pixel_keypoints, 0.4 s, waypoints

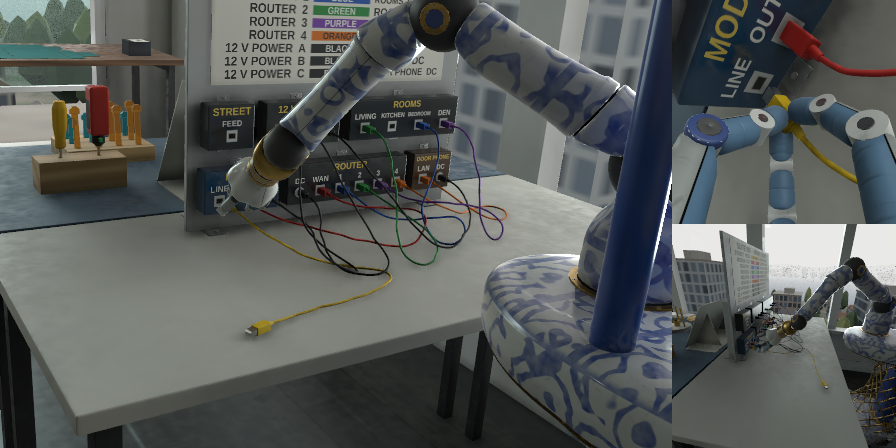R -191 -38 1419, -45 34 83, 30 93 -22, 5, tips 0 -5 144, 12 5 145, -12 5 145. Base. Camera 1315, 7 -95 -32

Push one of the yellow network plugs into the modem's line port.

R417428505392452506395475505t500504498i472493482m528494482 B500500500
